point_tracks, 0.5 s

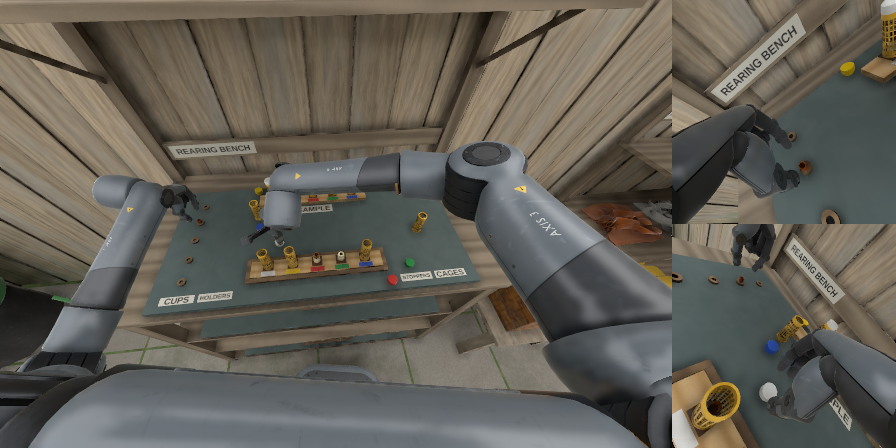R -176 29 659, 0 60 80, -51 -68 52, 38, tips 17 20 124, 26 74 125, 6 74 125, -13 40 67. L -460 -37 707, 1 60 80, 11 80 -60, 18, tips 17 -23 124, 26 -70 125, 6 -44 75, -13 -40 67. Base. Head 3 53. Camera 620, 0 -60 -80
0: (265.0, 205.5, 0.563)
1: (278.8, 239.8, 0.644)
2: (271.4, 225.9, 0.674)
3: (0.017, 0.020, 0.124)
4: (0.026, 0.074, 0.125)
5: (0.006, 0.074, 0.125)
6: (-0.013, 0.040, 0.067)
10: (166.2, 183.0, 0.611)
11: (187.7, 215.8, 0.696)
12: (191.1, 206.7, 0.719)
13: (0.017, -0.023, 0.124)
14: (0.026, -0.070, 0.125)
15: (0.006, -0.044, 0.075)
16: (-0.013, -0.040, 0.067)
base: (0.000, 0.000, 0.000)
head: (0.054, 0.924)

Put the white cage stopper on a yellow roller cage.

0: (267.1, 211.4, 0.582)
1: (279.9, 243.3, 0.664)
2: (273.4, 231.0, 0.691)
3: (0.017, 0.022, 0.124)
4: (0.026, 0.072, 0.125)
5: (0.006, 0.072, 0.125)
6: (-0.013, 0.040, 0.068)
10: (166.2, 183.0, 0.611)
11: (187.8, 215.8, 0.696)
12: (191.1, 206.7, 0.718)
15: (0.006, -0.044, 0.074)
16: (-0.013, -0.040, 0.066)
head: (0.057, 0.924)
